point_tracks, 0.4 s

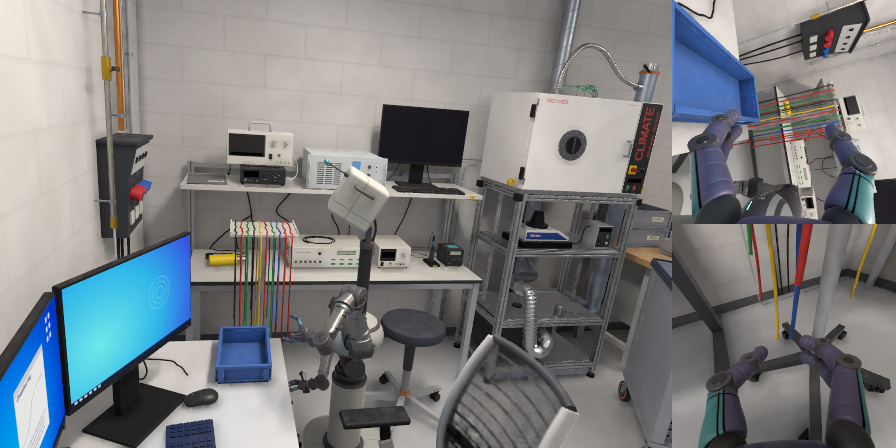R -229 786 2221, -94 21 28, 23 -24 94, 26, tips 0 -19 96, 8 18 97, -8 18 97. L -166 365 1617, -73 -15 67, 25 -97 6, 69, tips 0 41 96, 8 -40 97, -8 -40 97. Camera 1756, 8 -96 -26
0: (310.5, 382.9, 2.187)
1: (286.0, 388.4, 2.199)
2: (289.1, 382.9, 2.242)
3: (0.000, -0.019, 0.096)
4: (0.008, 0.018, 0.097)
5: (-0.008, 0.018, 0.097)
10: (311.7, 337.2, 1.537)
11: (291.2, 314.1, 1.620)
12: (284.7, 339.0, 1.614)
13: (0.000, 0.041, 0.096)
14: (0.008, -0.040, 0.097)
15: (-0.008, -0.040, 0.097)

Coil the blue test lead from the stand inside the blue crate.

0: (307.9, 382.5, 2.193)
1: (283.8, 387.4, 2.209)
2: (286.4, 383.0, 2.244)
3: (0.000, -0.016, 0.096)
4: (0.008, 0.016, 0.097)
5: (-0.008, 0.016, 0.097)
10: (311.7, 337.2, 1.537)
11: (291.2, 314.1, 1.620)
12: (284.7, 339.1, 1.614)
14: (0.008, -0.041, 0.097)
15: (-0.008, -0.041, 0.097)
